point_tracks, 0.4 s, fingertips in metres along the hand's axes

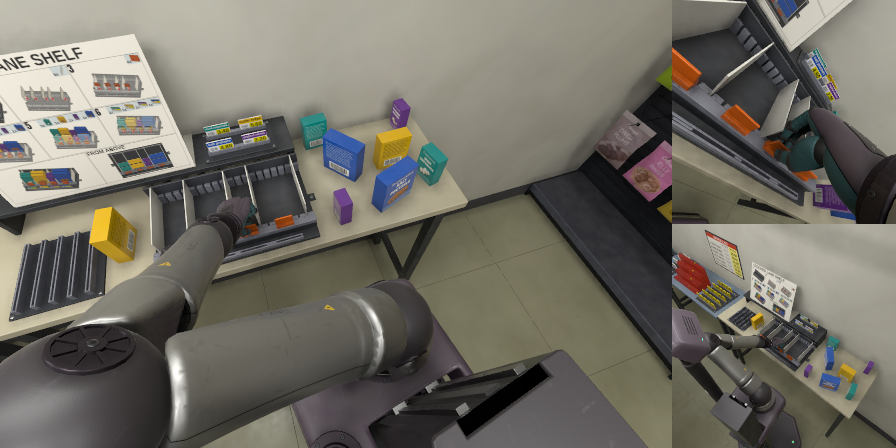R -216 10 754, 22 35 91, -32 -86 41, 0, tips 15 39 125, 24 54 125, 6 54 125, -10 43 56, -22 42 51. Base. Camera 693, 0 -52 -86
0: (217.4, 207.3, 0.645)
1: (246.0, 230.8, 0.750)
2: (244.3, 223.7, 0.758)
3 thumb: (0.015, 0.039, 0.125)
4 index: (0.024, 0.054, 0.125)
5 middle: (0.006, 0.054, 0.125)
6 ring: (-0.010, 0.043, 0.056)
7 little: (-0.022, 0.042, 0.051)
base: (0.000, 0.000, 0.000)

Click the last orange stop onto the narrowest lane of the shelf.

0: (217.9, 208.6, 0.648)
1: (246.4, 231.7, 0.754)
2: (244.7, 224.6, 0.762)
3 thumb: (0.015, 0.049, 0.120)
4 index: (0.023, 0.049, 0.123)
5 middle: (0.006, 0.049, 0.122)
6 ring: (-0.010, 0.042, 0.056)
7 little: (-0.021, 0.042, 0.051)
